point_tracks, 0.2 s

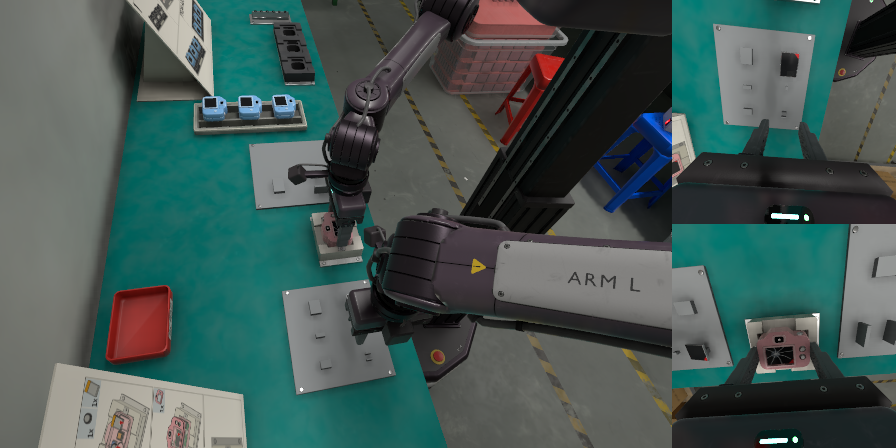R 4 1 753, -11 59 80, -21 -80 56, 71. L 62 169 587, -11 59 80, 97 -10 21, 42. Base. Camera 657, 11 -59 -80
0: (345.3, 182.5, 0.657)
1: (342.1, 242.4, 0.728)
2: (332.4, 205.7, 0.779)
10: (393.3, 298.6, 0.492)
11: (394.1, 328.7, 0.594)
12: (356.0, 335.4, 0.581)
base: (0.000, 0.000, 0.000)

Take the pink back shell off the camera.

0: (346.1, 180.2, 0.654)
1: (342.2, 238.2, 0.727)
2: (333.6, 205.9, 0.772)
10: (393.6, 298.4, 0.492)
11: (394.3, 328.6, 0.594)
12: (356.2, 335.2, 0.581)
